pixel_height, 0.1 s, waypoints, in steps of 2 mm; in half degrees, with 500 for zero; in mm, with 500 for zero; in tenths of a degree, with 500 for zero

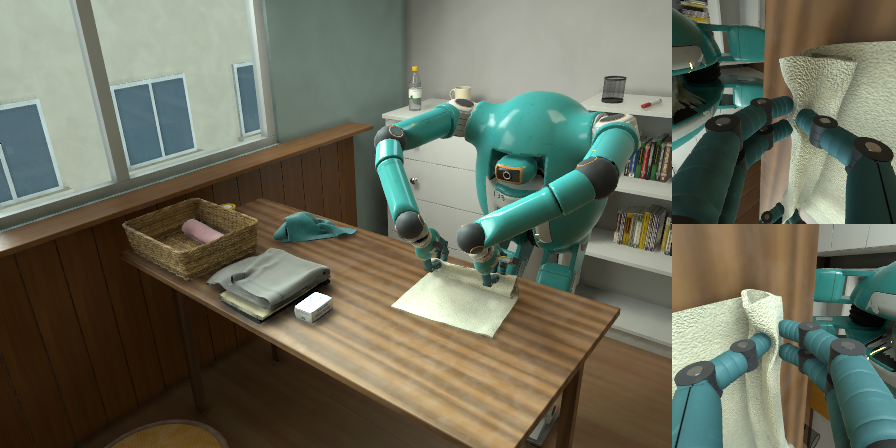R 258 737 1401, 44 71 55, 45 -71 55, 5, tips 0 -20 145, 12 2 146, -12 2 146. L 391 724 1284, 45 70 56, -44 72 -55, 2, tips 0 19 145, 12 0 146, -12 1 146. Base. Camera 1557, -2 40 92, 100 6 0

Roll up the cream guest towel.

R437262405501500499495t500509497i500492497m500493496 L493279409504500497498t500491497i500506497m500507496 B500500499
